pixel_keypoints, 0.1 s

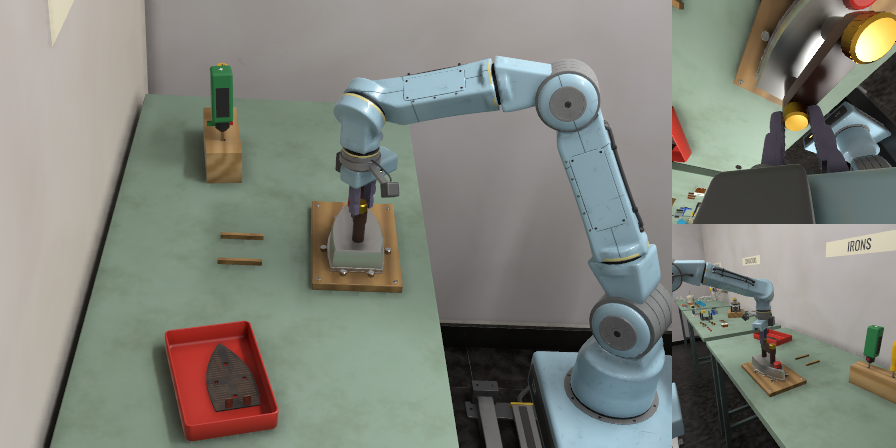R 36 -31 1879, -5 83 56, 71 -36 61, 24. Base. Camera 1165, 6 -83 -56

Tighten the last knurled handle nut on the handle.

R522380502512470509522468498 B500500500
